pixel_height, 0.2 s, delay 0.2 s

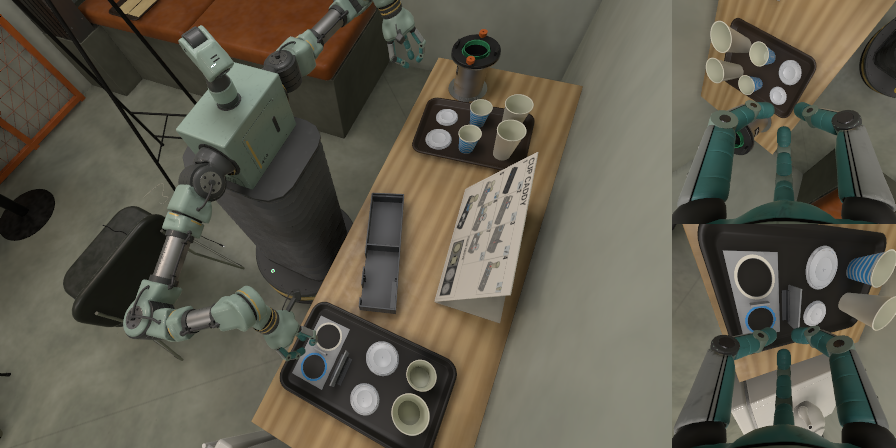R -225 950 137, 35 92 -18, 48 -34 -81, 22, tips 0 -19 147, 16 9 146, -17 9 146. L 115 779 934, 36 91 -18, -80 20 -57, 27, tips 0 22 147, 19 -11 146, -19 -11 146. Base. Camera 1130, -13 89 44, 99 15 0

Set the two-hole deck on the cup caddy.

R306344151500500500501i501501500m500500500 L410066322500500500501t500500500i500500500m500500500 B500500500
